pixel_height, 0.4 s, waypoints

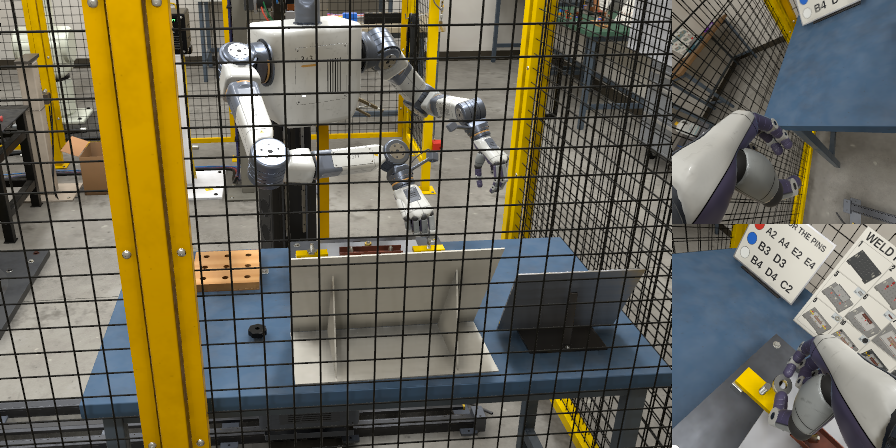R 224 807 1679, 16 98 6, 34 0 -94, 11, tips 17 28 106, 18 63 109, 6 44 68, -10 41 60, -21 41 55. L 438 789 1985, -5 100 -4, -65 0 76, 35, tips 15 -22 124, 24 -72 125, 6 -72 125, -10 -40 66, -22 -39 59. Base. Camera 910, 0 42 91, 100 0 0

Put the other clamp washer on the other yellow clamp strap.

R428238092500499500497t500501499i501495498m500500499r500500499l500500500 L486185121501500499501t500500500i500500500m500500500r500500500l500500500 B500500500
